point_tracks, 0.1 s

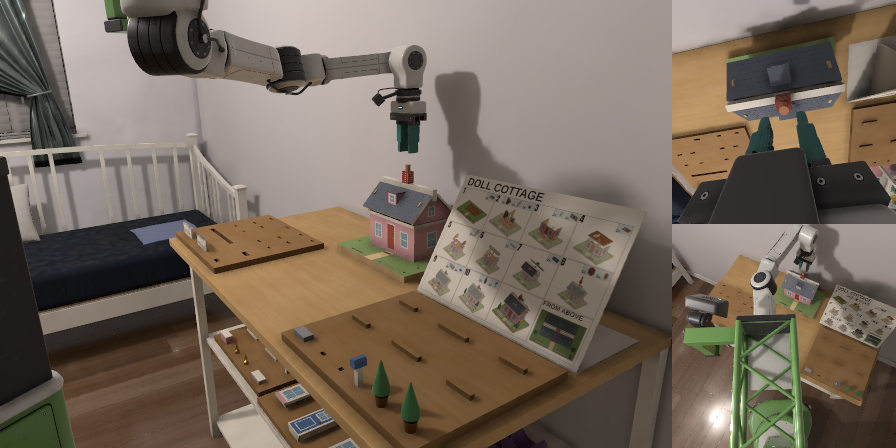R 194 -206 1373, 4 96 29, 52 23 -83, 32. Base. Camera 1314, -3 -96 -29
0: (407.2, 101.1, 1.338)
1: (401.0, 145.8, 1.394)
2: (413.3, 147.8, 1.351)
base: (0.000, 0.000, 0.000)

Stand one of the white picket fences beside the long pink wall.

0: (407.2, 101.2, 1.338)
1: (401.0, 145.8, 1.394)
2: (413.3, 147.9, 1.351)
base: (0.000, 0.000, 0.004)
